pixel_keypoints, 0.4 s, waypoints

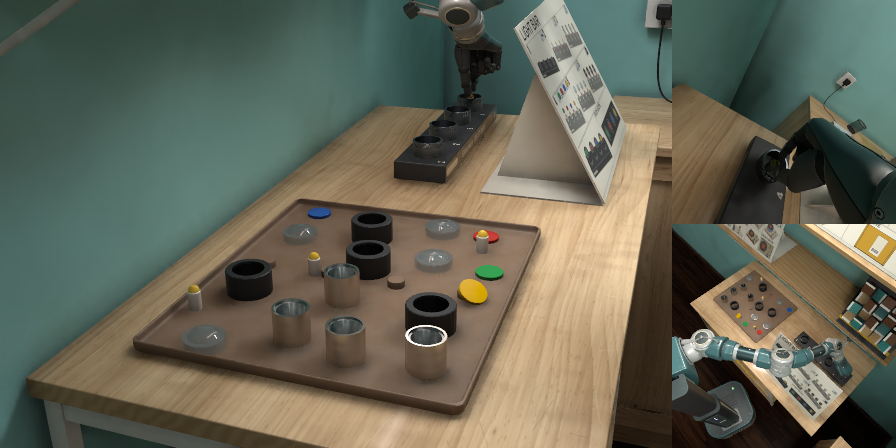R 266 -271 1674, 6 88 46, 48 -43 76, 3, tips 15 34 124, 16 60 125, 7 44 74, -10 40 66, -21 39 59. Base. Camera 494, -3 -92 -39

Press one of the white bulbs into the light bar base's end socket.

R633207501630298502633294500t500504499i500496499m500499500r500501500l500500501 B500500500
